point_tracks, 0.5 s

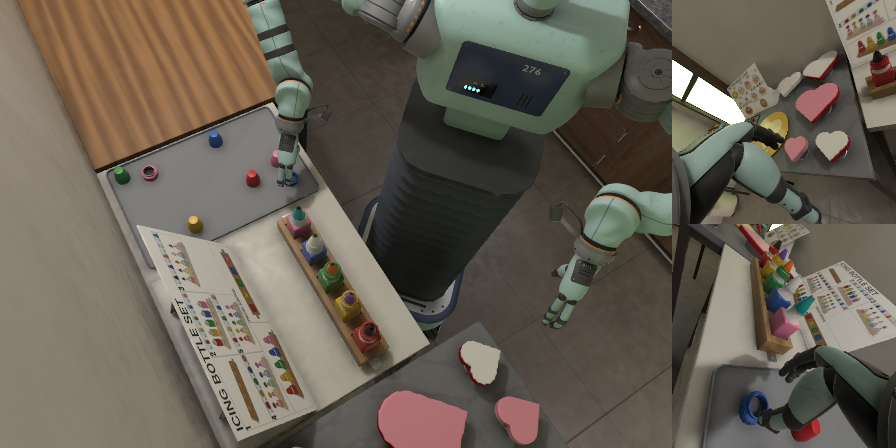R -112 -126 1253, -6 44 89, -22 87 -44, 49, tips 13 9 104, 18 70 105, 4 70 105. L 400 135 958, -7 44 90, 31 -85 43, 81, tips 13 10 103, 18 -89 104, 3 -90 105. Base. Camera 1137, 7 -44 -90
0: (287.8, 142.0, 1.146)
1: (292.2, 159.4, 1.268)
2: (284.9, 182.8, 1.238)
3: (0.013, 0.009, 0.104)
4: (0.018, 0.070, 0.105)
5: (0.004, 0.070, 0.105)
10: (583.8, 273.5, 0.850)
11: (554.9, 272.0, 0.980)
12: (548.0, 321.5, 0.936)
13: (0.013, 0.010, 0.103)
14: (0.018, -0.089, 0.104)
15: (0.003, -0.090, 0.105)
base: (0.000, 0.000, 0.000)

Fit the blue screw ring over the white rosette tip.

0: (289.0, 140.5, 1.158)
1: (293.2, 157.5, 1.281)
2: (286.4, 180.9, 1.251)
3: (0.012, 0.008, 0.104)
5: (0.003, 0.071, 0.105)
10: (583.6, 273.6, 0.850)
11: (554.8, 272.1, 0.980)
12: (547.9, 321.6, 0.936)
